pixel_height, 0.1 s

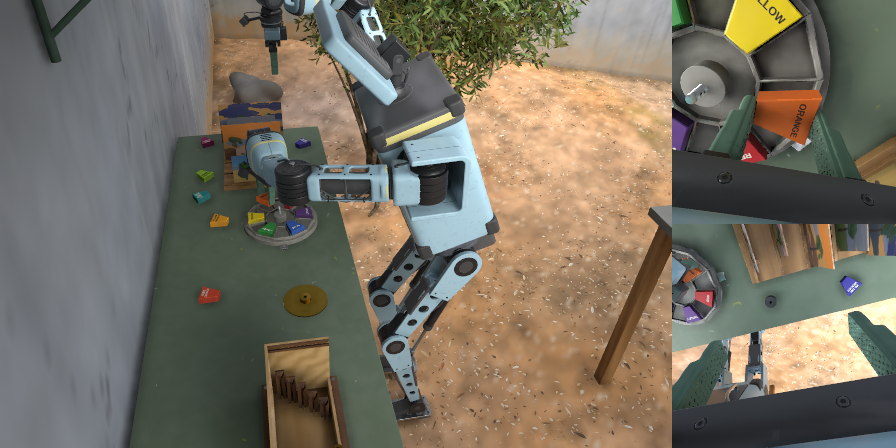R -203 666 1724, 0 100 0, -11 0 99, 110. L -233 1012 1473, 0 100 1, -63 0 78, 49. Base. Camera 1071, -1 61 80, 100 1 0

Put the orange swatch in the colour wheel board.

R274062405 L266197054500500500489 B500500500
